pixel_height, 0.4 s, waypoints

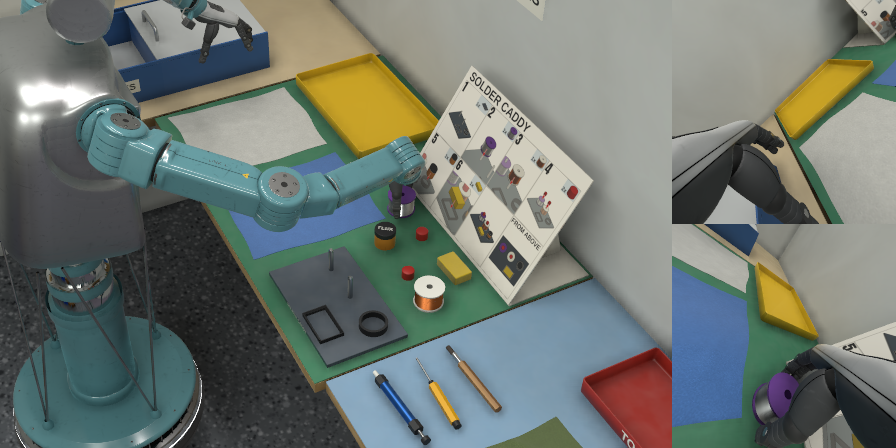R 134 1446 1668, 0 100 0, 22 0 98, 71, tips 15 4 124, 21 91 125, 4 90 125. L -262 1325 2057, 0 100 0, -88 0 -47, 96, tips 15 12 123, 21 -106 124, 4 -106 125. Base. Camera 1475, 0 67 74, 100 0 0

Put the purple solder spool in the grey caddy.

R400198028500500500485t500507500i500491500m500492500 L225051150
